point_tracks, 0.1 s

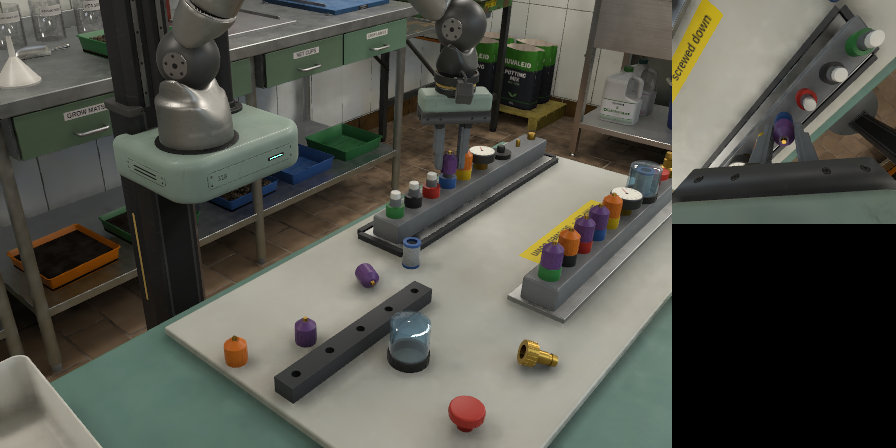R 190 -106 1109, 0 88 48, -100 4 -6, 26. Camera 542, 0 -88 -48
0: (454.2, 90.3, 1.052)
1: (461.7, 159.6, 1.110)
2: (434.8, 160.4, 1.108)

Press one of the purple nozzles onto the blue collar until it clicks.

0: (453.9, 96.1, 1.056)
1: (453.7, 165.0, 1.114)
2: (442.0, 165.4, 1.113)
